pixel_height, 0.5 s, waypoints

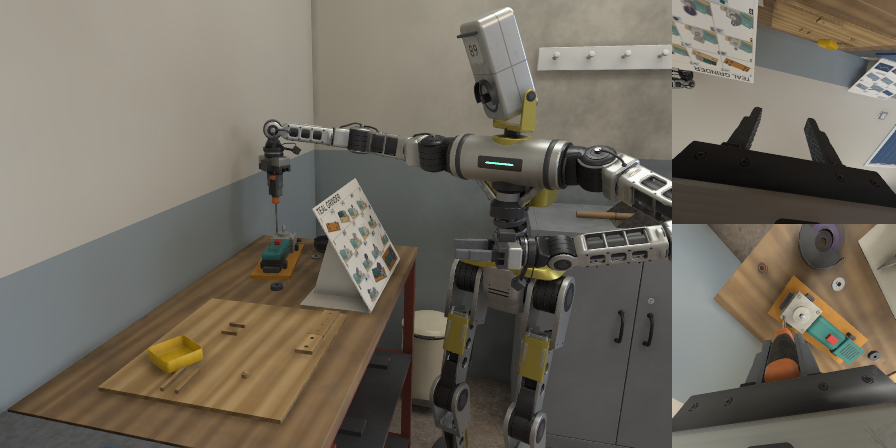R -207 376 1753, 0 100 1, 71 1 -71, 29. L 267 369 1105, -99 0 16, -16 0 -99, 60. Base. Camera 584, 0 27 96, 100 1 0

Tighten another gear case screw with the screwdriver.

R274189214500414499490 L459248215500500500500 B500500500
